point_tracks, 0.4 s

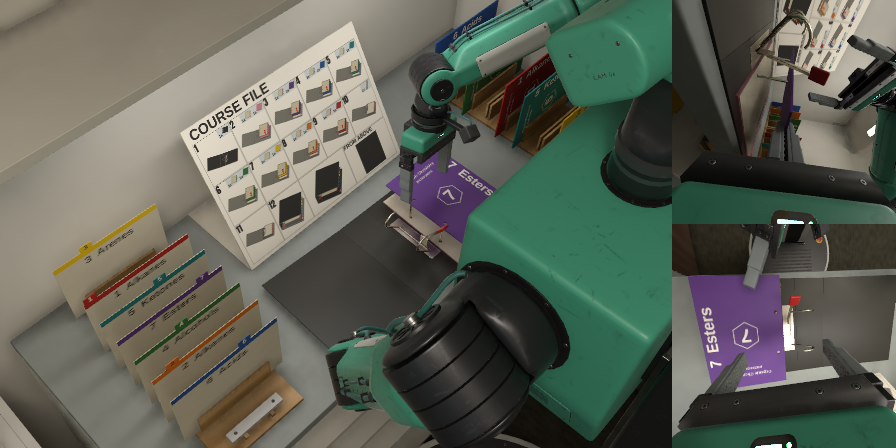R 164 -80 1452, 0 78 62, -63 48 -61, 110. L 272 10 1477, -34 -74 58, 0 -61 -79, 2. Base. Camera 2086, 0 -61 -79
0: (428.9, 123.3, 1.378)
1: (443.1, 164.0, 1.492)
2: (403.8, 195.7, 1.412)
10: (510.0, 278.6, 1.407)
11: (480.9, 224.9, 1.468)
12: (479.2, 232.1, 1.485)
base: (0.000, 0.000, 0.000)

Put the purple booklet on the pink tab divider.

0: (428.8, 123.2, 1.378)
1: (442.9, 163.9, 1.492)
2: (403.7, 195.5, 1.412)
10: (507.7, 280.2, 1.405)
11: (478.5, 226.8, 1.467)
12: (477.0, 233.3, 1.483)
